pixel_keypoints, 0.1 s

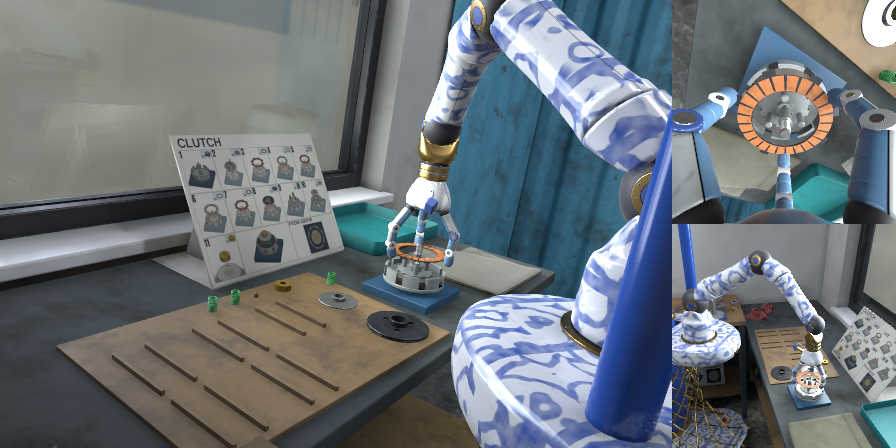R 168 53 1125, -13 95 27, -79 -27 55, 109, tips 0 -65 147, 53 30 147, -53 30 147. Base. Camera 426, 13 -96 -27

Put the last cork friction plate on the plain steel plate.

R590465504605563508557537501t500509501i487493500m512493501 B500500500
